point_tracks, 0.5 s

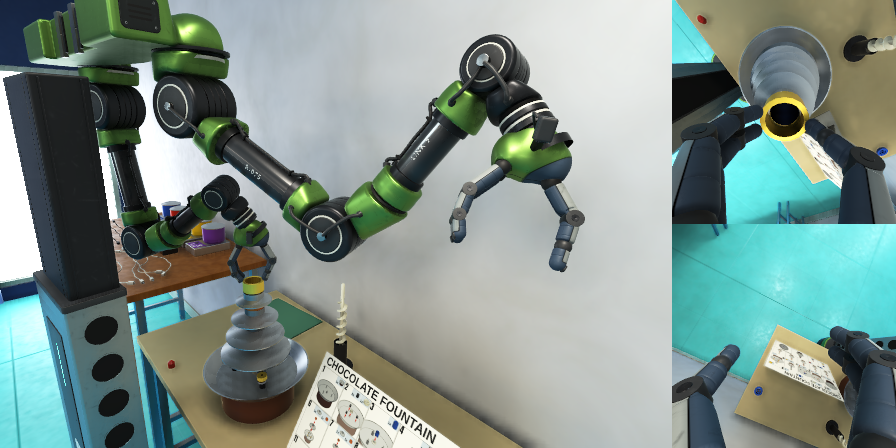R 205 23 446, -33 93 -17, -93 -29 25, 97, tips 0 -58 146, 12 56 147, -12 56 147. L -223 137 1000, -3 96 28, 100 0 9, 45, tips 0 32 146, 12 -30 147, -12 -31 147. Base. Camera 810, 2 -96 -28
0: (530.7, 152.0, 0.466)
1: (558.8, 257.0, 0.432)
2: (457.2, 227.9, 0.460)
3: (0.000, -0.058, 0.146)
4: (0.012, 0.056, 0.147)
5: (-0.012, 0.056, 0.147)
10: (250.2, 231.4, 0.967)
11: (264.1, 273.9, 1.003)
12: (239.4, 274.2, 0.997)
13: (0.000, 0.032, 0.146)
14: (0.012, -0.030, 0.147)
15: (-0.012, -0.031, 0.147)
base: (0.000, 0.000, 0.000)

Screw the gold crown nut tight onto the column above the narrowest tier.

0: (530.8, 152.4, 0.465)
1: (559.0, 257.6, 0.431)
2: (457.2, 228.4, 0.460)
3: (0.000, -0.059, 0.146)
4: (0.012, 0.057, 0.147)
5: (-0.012, 0.057, 0.147)
10: (250.1, 234.9, 0.968)
11: (262.5, 274.3, 1.022)
12: (241.0, 280.5, 0.981)
13: (0.000, 0.031, 0.146)
14: (0.012, -0.030, 0.146)
15: (-0.012, -0.030, 0.147)
